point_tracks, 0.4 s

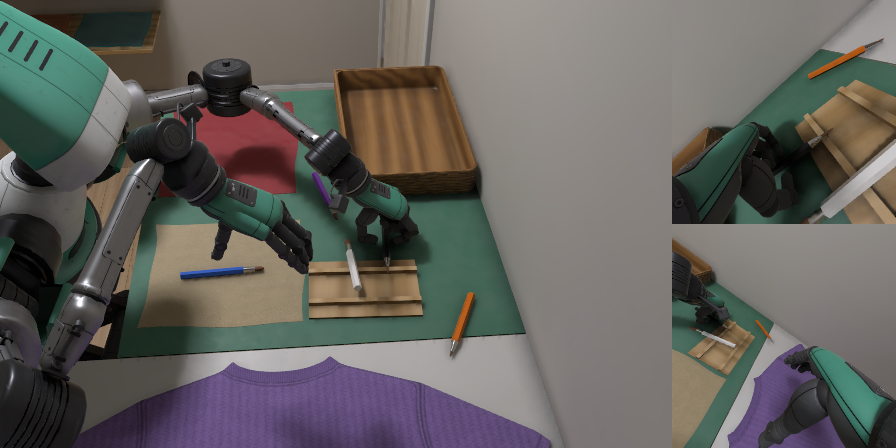R -103 40 997, 0 74 68, 100 1 -1, 96, tips 15 -12 123, 21 106 124, 4 106 125, -13 107 122, -28 104 102. L 90 36 1341, -1 74 67, -100 -1 0, 14, tips 17 -26 106, 17 -68 107, 6 -43 74, -10 -40 66, -21 -40 59. Base. Camera 937, 0 -74 -68
0: (252.6, 184.1, 0.916)
1: (217.0, 251.7, 0.998)
2: (301.9, 252.5, 0.996)
3: (0.015, -0.012, 0.123)
4: (0.021, 0.106, 0.124)
5: (0.004, 0.106, 0.125)
6: (-0.013, 0.107, 0.122)
7: (-0.028, 0.104, 0.102)
10: (387.6, 192.4, 1.260)
11: (374.6, 242.3, 1.341)
12: (393.3, 242.6, 1.341)
13: (0.017, -0.026, 0.106)
14: (0.017, -0.068, 0.107)
15: (0.006, -0.043, 0.074)
16: (-0.010, -0.040, 0.066)
17: (-0.021, -0.040, 0.059)
base: (0.000, 0.000, 0.000)

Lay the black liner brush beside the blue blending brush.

0: (252.5, 184.0, 0.916)
1: (217.0, 251.6, 0.998)
2: (301.8, 252.4, 0.996)
10: (387.0, 192.6, 1.261)
11: (375.8, 242.8, 1.342)
12: (391.6, 242.9, 1.342)
13: (0.017, -0.031, 0.106)
14: (0.017, -0.064, 0.107)
15: (0.006, -0.044, 0.074)
17: (-0.021, -0.040, 0.058)
